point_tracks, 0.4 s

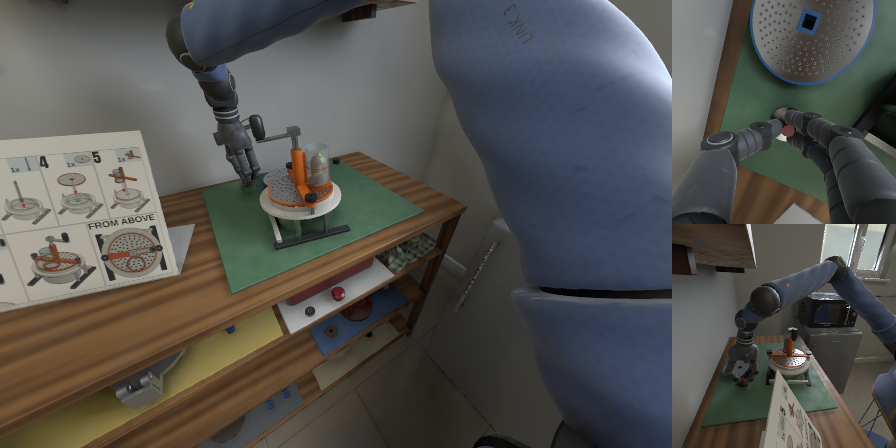R -291 -154 719, -4 69 72, 75 50 -43, 2, tips 0 -13 175, 15 9 177, -15 14 177. Base. Camera 387, 0 -79 -61
0: (233.5, 139.1, 0.632)
1: (242.3, 173.5, 0.724)
2: (246.3, 176.4, 0.714)
3: (0.000, -0.013, 0.175)
4: (0.015, 0.009, 0.177)
5: (-0.015, 0.014, 0.177)
base: (0.000, 0.000, 0.000)

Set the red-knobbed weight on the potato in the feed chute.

0: (238.9, 118.9, 0.546)
1: (248.3, 160.8, 0.638)
2: (252.2, 163.6, 0.629)
3: (0.000, -0.001, 0.170)
4: (0.015, 0.003, 0.174)
5: (-0.015, 0.003, 0.173)
